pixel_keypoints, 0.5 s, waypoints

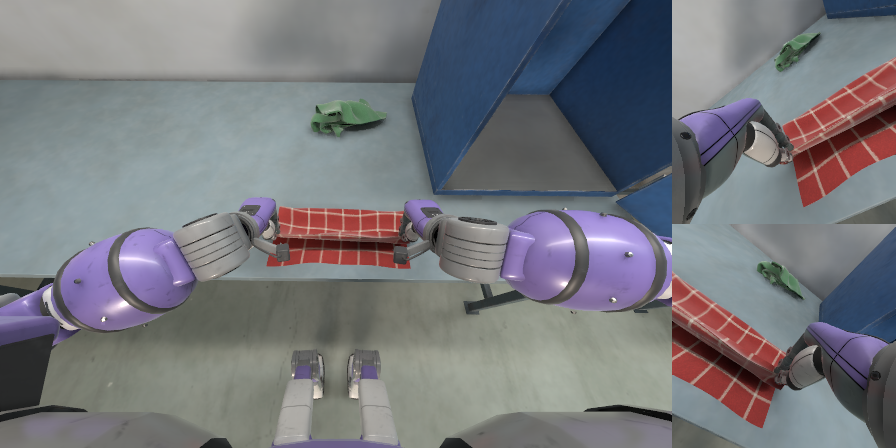R 156 22 503, 0 44 90, 0 -90 44, 0, tips 15 40 125, 22 50 126, 4 46 125, -12 47 121. L -140 16 507, 0 43 90, 0 90 -43, 0, tips 13 -37 125, 21 -49 125, 4 -50 126, -12 -47 122. Base. Head 0 62. Camera 1321, 0 -47 -88

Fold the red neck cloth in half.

R581500572565538558563526557t506544473i496473485m501489493r500500500 L426496573440534559441522558t509453472i497526485m501516491r500500500 B500500500 E500500
